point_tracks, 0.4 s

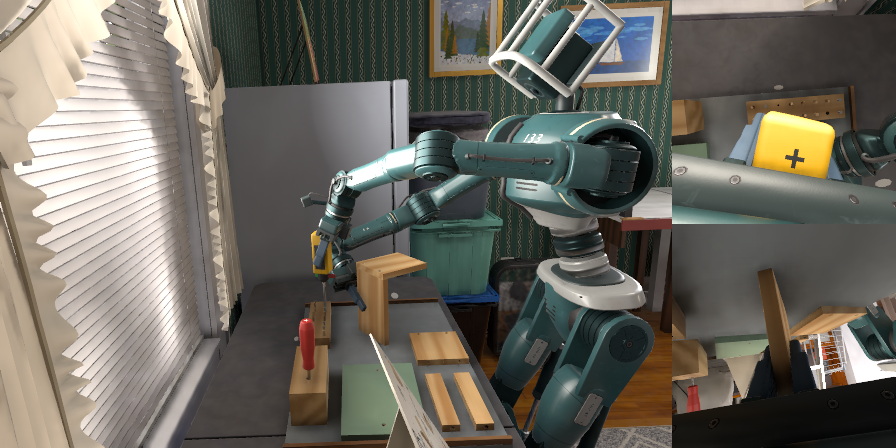R 81 216 1302, 44 71 -54, 86 -16 49, 15. L -38 88 1257, -33 89 33, 30 -23 93, 42. Base. Camera 1351, -4 -97 -23
0: (344.8, 269.5, 1.367)
1: (359.8, 305.4, 1.293)
2: (370.5, 302.3, 1.310)
10: (335.6, 215.7, 1.217)
11: (324.2, 253.7, 1.285)
12: (316.4, 260.8, 1.228)
base: (0.000, 0.000, 0.000)

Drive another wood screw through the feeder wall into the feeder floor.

0: (344.9, 270.0, 1.367)
1: (362.2, 305.2, 1.297)
2: (368.4, 303.4, 1.307)
10: (334.6, 222.5, 1.225)
11: (322.8, 260.3, 1.289)
12: (316.0, 266.4, 1.241)
